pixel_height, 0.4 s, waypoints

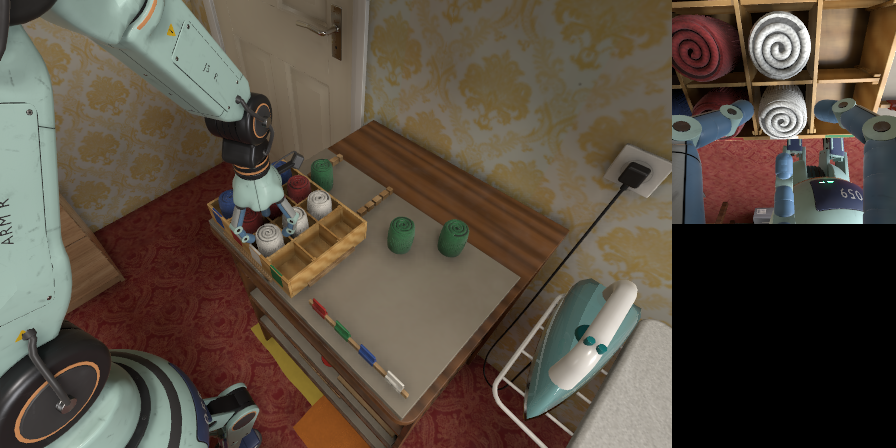R -144 564 466, 0 100 0, 20 0 -98, 62, tips 0 -39 147, 34 19 147, -34 20 147. Base. Camera 684, -1 77 64, 100 1 0

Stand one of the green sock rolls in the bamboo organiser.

R299217138500500500501t500500500i500500500m499500500 B500500500
